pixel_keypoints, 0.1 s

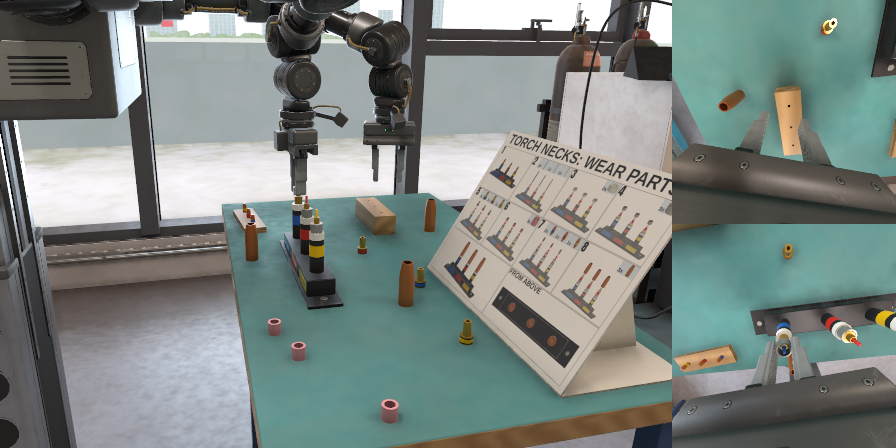R -74 -73 1100, -1 95 31, 34 29 -89, 20. L 116 -108 1242, 0 95 31, -99 -3 10, 42. Base. Camera 414, 1 -95 -31

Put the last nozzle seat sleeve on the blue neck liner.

R461356501459444498466450504 L552347500 B500500500
